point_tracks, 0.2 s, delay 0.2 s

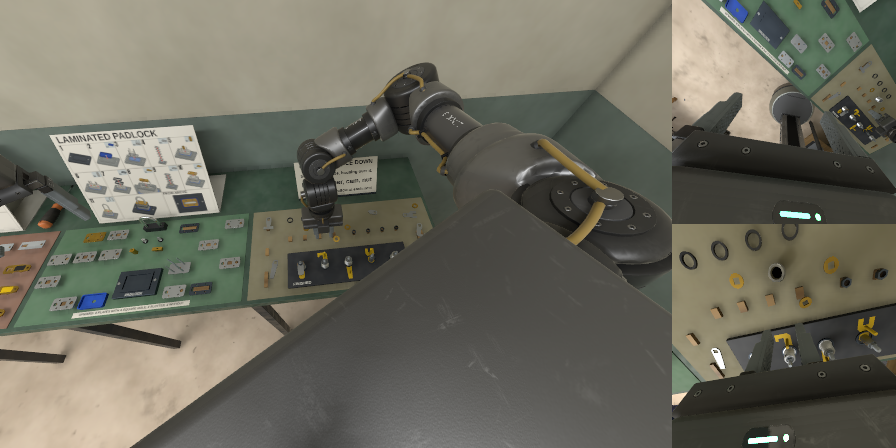R -38 31 771, 0 54 84, 99 -10 6, 32. L -477 10 395, 0 53 85, 81 -49 31, 110. Head -36 58. Camera 745, 0 -53 -85
0: (320.9, 210.6, 0.670)
1: (314.7, 233.6, 0.770)
2: (331.1, 231.9, 0.773)
10: (-64.8, 177.3, 0.293)
11: (83.8, 209.7, 0.415)
12: (-12.8, 250.4, 0.374)
head: (-0.624, 1.007)

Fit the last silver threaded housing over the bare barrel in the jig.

0: (321.0, 193.9, 0.715)
1: (315.0, 217.7, 0.815)
2: (330.5, 216.2, 0.818)
10: (-64.5, 177.5, 0.293)
11: (83.9, 209.8, 0.415)
12: (-12.6, 250.6, 0.374)
head: (-0.622, 1.007)
